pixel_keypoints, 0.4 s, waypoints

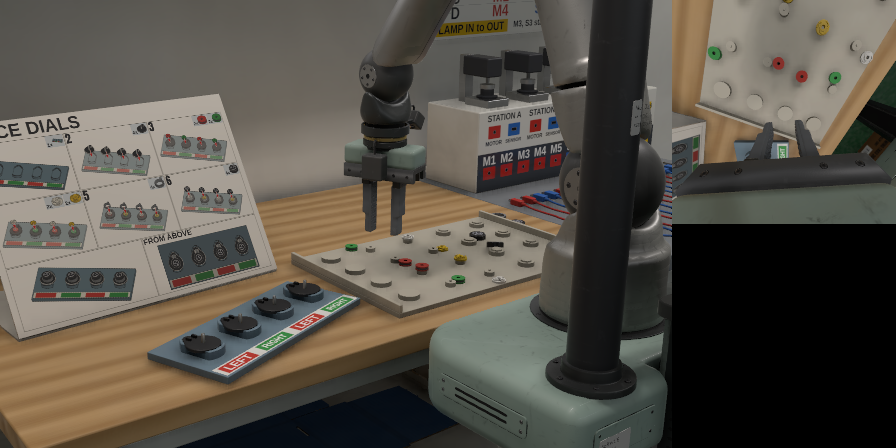R 70 1 1382, 0 96 30, 88 14 -45, 31. Base. Camera 507, 0 -96 -29

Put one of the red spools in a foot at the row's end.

R584394529567505528597512529 B500500500
